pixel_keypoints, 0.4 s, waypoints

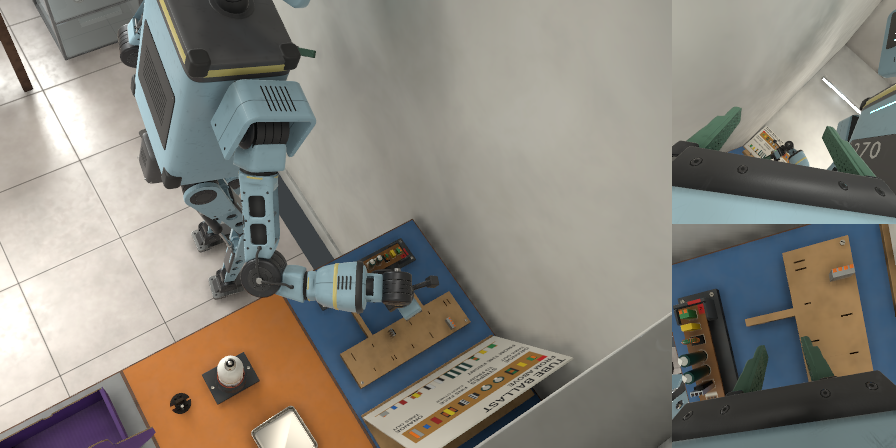R 177 203 1734, 18 26 95, 53 79 -32, 46. L -107 -473 1844, 76 29 -59, -64 12 -76, 110. Base. Camera 2464, 13 -45 -88

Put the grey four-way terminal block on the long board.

R629618510608626505623657505 L430234500 B500500500
